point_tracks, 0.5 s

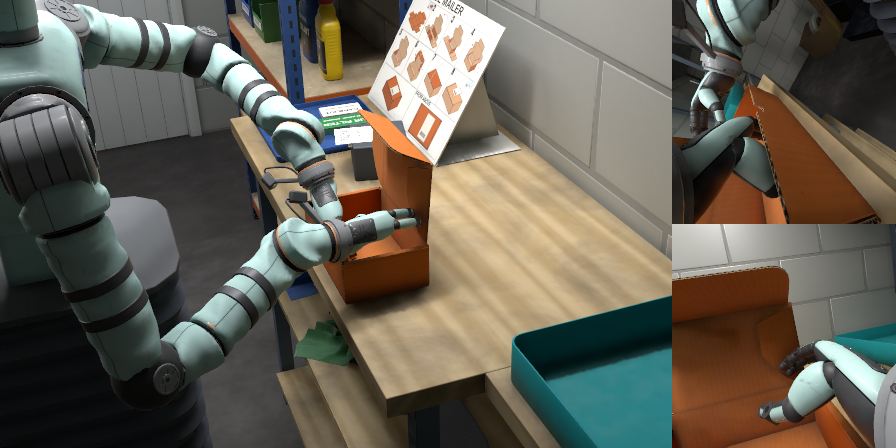R 90 -5 1431, 40 -6 91, 89 -20 -40, 50, tips 13 8 104, 17 70 105, 3 71 105. L 9 39 1536, 32 80 51, -29 -43 85, 50, tips 13 -8 104, 18 -71 105, 4 -71 106. Base. Camera 1659, -7 -87 -49
0: (363.7, 224.4, 1.321)
1: (371.8, 224.2, 1.445)
2: (412.0, 215.6, 1.416)
3: (0.013, 0.008, 0.104)
4: (0.017, 0.070, 0.105)
5: (0.003, 0.071, 0.105)
10: (316.8, 188.8, 1.475)
11: (334.2, 236.9, 1.566)
12: (346.3, 255.5, 1.506)
13: (0.013, -0.008, 0.104)
14: (0.018, -0.071, 0.105)
15: (0.004, -0.071, 0.106)
base: (0.000, 0.000, 0.000)

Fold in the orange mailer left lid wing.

0: (365.0, 224.8, 1.320)
1: (372.3, 224.8, 1.445)
2: (413.7, 215.9, 1.416)
4: (0.017, 0.073, 0.105)
5: (0.003, 0.071, 0.106)
10: (318.0, 189.4, 1.475)
11: (335.5, 237.6, 1.566)
12: (347.4, 256.0, 1.507)
13: (0.014, -0.009, 0.105)
14: (0.019, -0.072, 0.105)
